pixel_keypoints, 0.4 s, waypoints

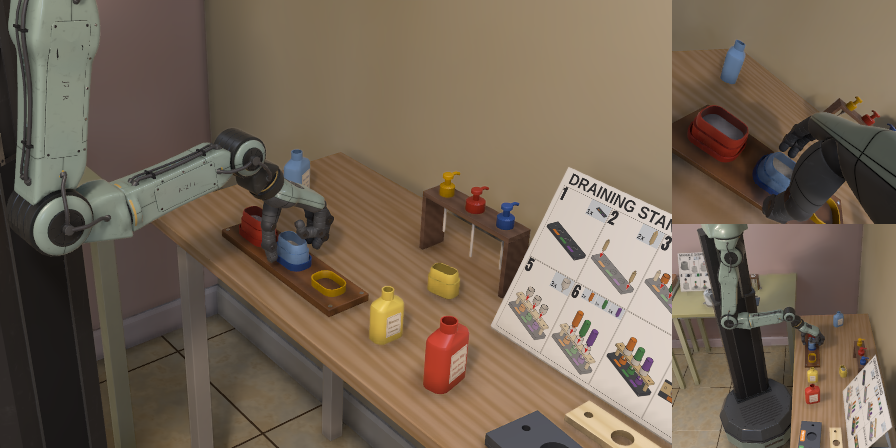R -79 39 1837, -2 87 49, 79 -29 54, 73, tips 19 10 149, 31 102 150, 9 102 150, -13 48 79. Base. Camera 983, 2 -87 -49

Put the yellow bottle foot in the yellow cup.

R465410484442509485487488485t500500500i500500500m500500500r500500500
